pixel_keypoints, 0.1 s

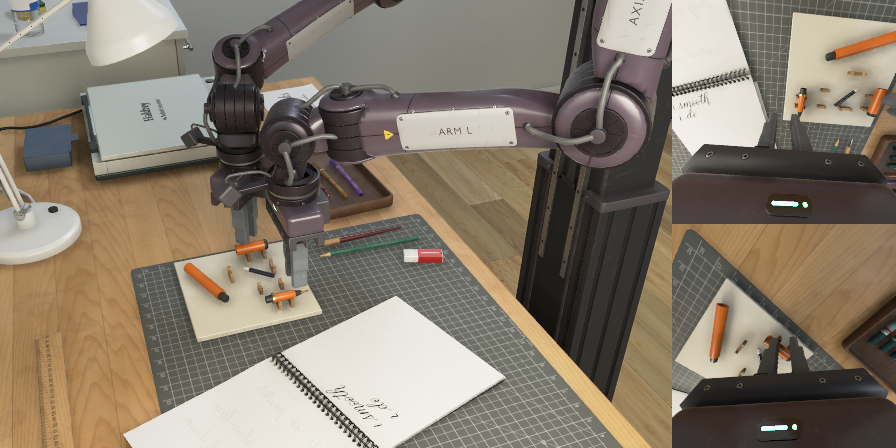R -140 12 1168, 0 85 52, 38 -49 79, 16. L -54 65 1012, 1 85 53, -34 -50 80, 18. Base. Camera 1432, 0 -85 -53

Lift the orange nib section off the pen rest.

R405415504404526503416506506 L443461529443560527451583528 B500500500
